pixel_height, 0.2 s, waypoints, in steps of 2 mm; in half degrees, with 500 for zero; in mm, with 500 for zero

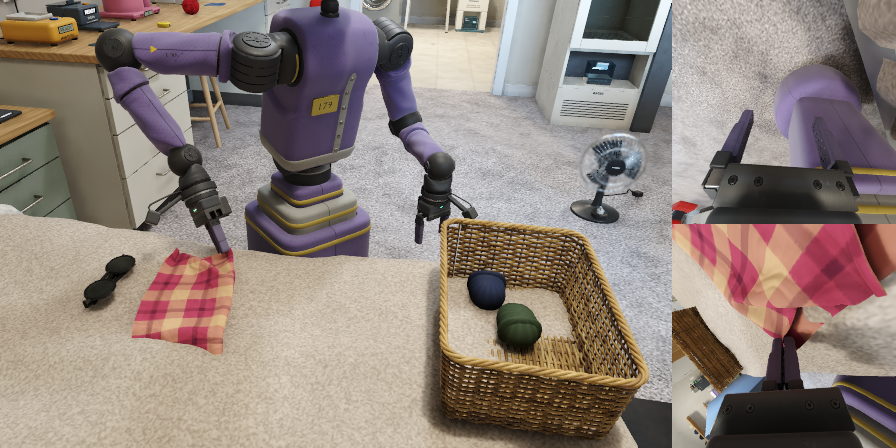R -205 535 814, 41 78 -47, -52 62 58, 1. L 240 645 1054, 0 100 0, -82 0 -57, 68. Camera 1148, 1 51 86, 100 -2 0

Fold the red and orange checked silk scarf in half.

R231247305500505499499 L430233252500500500500
